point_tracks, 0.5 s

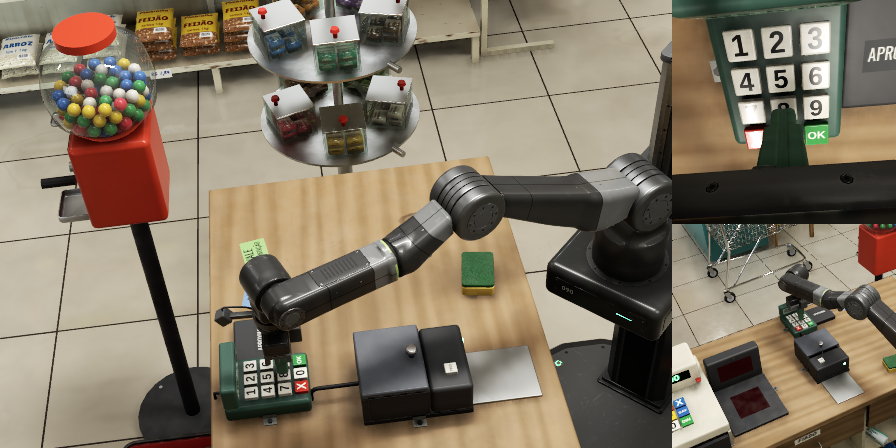R -99 260 1916, 8 72 69, -9 -68 73, 0. Camera 1568, -8 -72 -69
0: (273.0, 321.5, 1.833)
1: (281.4, 368.8, 1.908)
2: (280.8, 360.3, 1.923)

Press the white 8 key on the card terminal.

0: (273.8, 327.1, 1.843)
1: (282.0, 374.1, 1.918)
2: (281.4, 365.4, 1.932)
